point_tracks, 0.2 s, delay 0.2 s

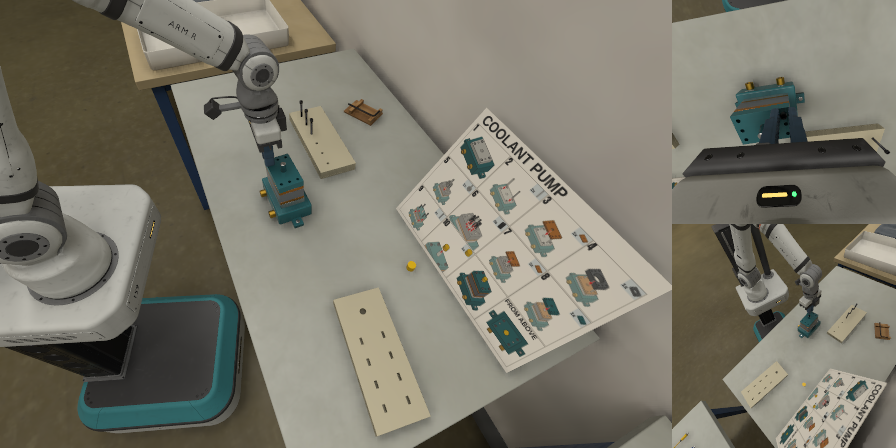R -151 -148 774, -5 54 84, -36 -79 49, 13. Base. Camera 693, 5 -56 -83
0: (260.1, 112.3, 0.673)
1: (269.1, 161.4, 0.766)
2: (265.2, 151.0, 0.782)
base: (0.000, 0.000, 0.000)

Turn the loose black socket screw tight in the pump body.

0: (258.7, 111.6, 0.678)
1: (267.8, 160.4, 0.771)
2: (263.9, 150.2, 0.787)
